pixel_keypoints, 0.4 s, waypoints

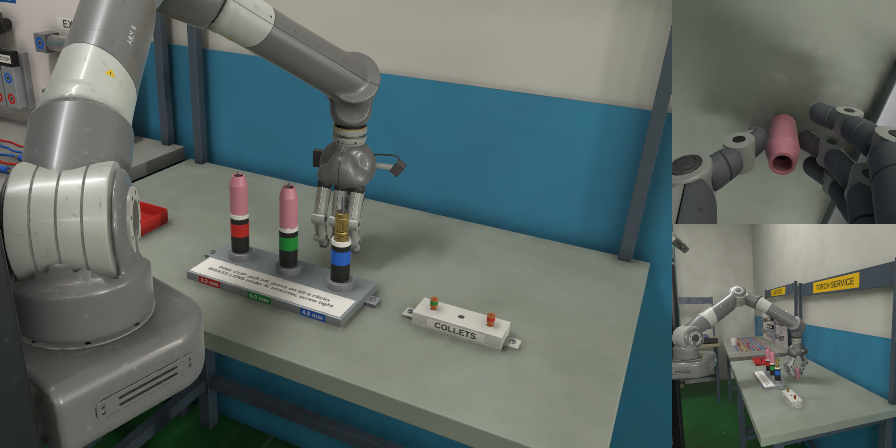R 17 14 1243, -4 91 41, -31 38 -87, 28, tips 0 -28 176, 30 32 178, 0 23 180, -30 32 178. Camera 570, 3 -91 -41

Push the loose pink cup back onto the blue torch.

R512376470512467467506477476t500505499i500500500m500496499r500500500
